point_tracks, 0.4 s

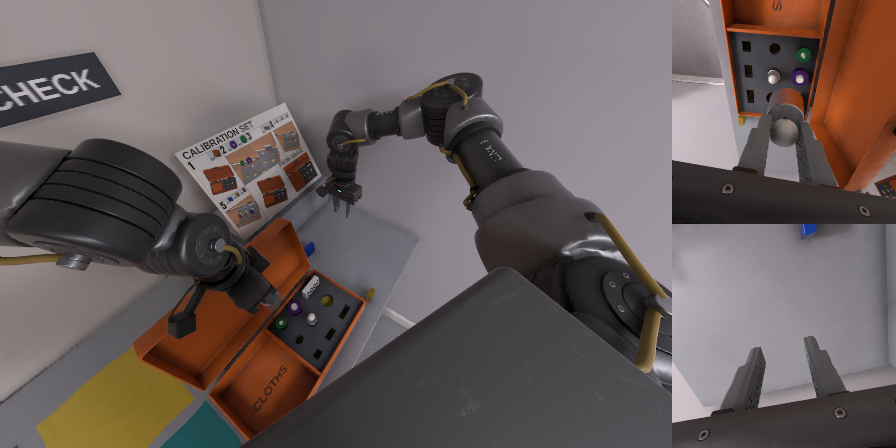R 23 -44 771, 0 67 75, -80 -45 40, 40. L -133 129 426, 18 51 84, -73 -50 46, 25. Base. Head -30 48. Camera 705, 0 -67 -74
0: (342.6, 182.1, 0.682)
1: (348.8, 213.8, 0.759)
2: (334.7, 206.5, 0.783)
10: (228.9, 269.2, 0.325)
11: (258.5, 283.2, 0.437)
12: (272.4, 298.2, 0.416)
base: (0.000, 0.000, 0.000)
head: (-0.522, 0.837)

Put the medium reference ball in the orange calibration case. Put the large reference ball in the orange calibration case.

0: (342.4, 182.1, 0.682)
1: (348.7, 213.8, 0.759)
2: (334.6, 206.5, 0.783)
10: (274.4, 267.8, 0.385)
11: (294.1, 283.9, 0.490)
12: (300.0, 289.9, 0.481)
